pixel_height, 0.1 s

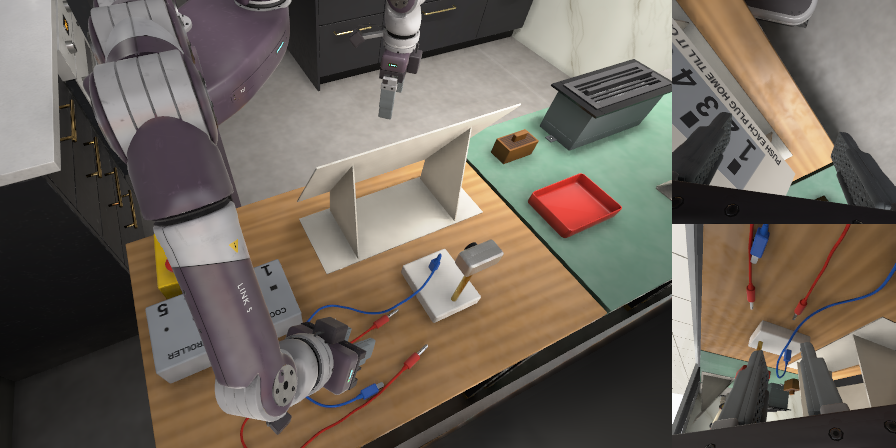R 37 564 194, 49 75 44, -82 24 52, 32. L 131 506 725, 0 100 0, 32 0 95, 94. Base. Camera 720, 1 80 60, 100 -1 0

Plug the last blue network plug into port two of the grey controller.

R344357157516521511500 L390098215 B500500500
